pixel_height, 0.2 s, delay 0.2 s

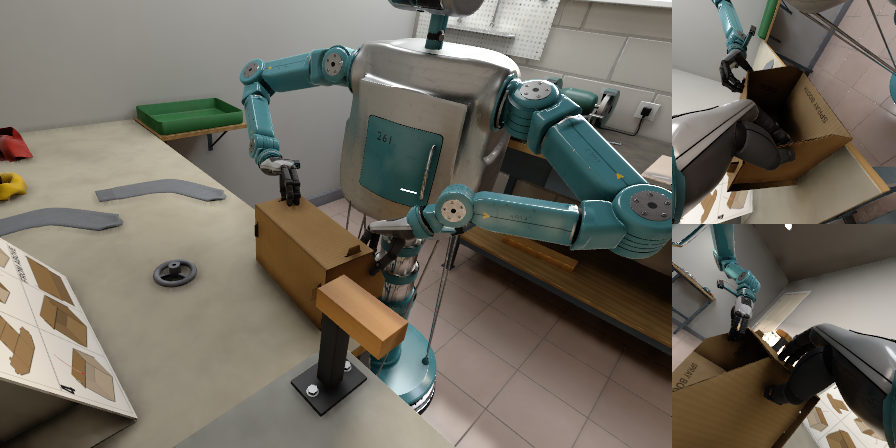R -67 441 802, 26 69 -68, 27 -72 -63, 44, tips 15 17 125, 21 76 125, 4 77 125. L 119 489 642, -30 92 -25, 73 6 -68, 0, tips 12 -39 124, 20 -49 125, 4 -53 124. Base. Camera 588, 5 52 85, 100 -9 0

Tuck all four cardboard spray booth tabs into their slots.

R289204146505499503498t500500500i500496500m500498500 L371269095501500499501t507472487i499518491m501507496 B500500500
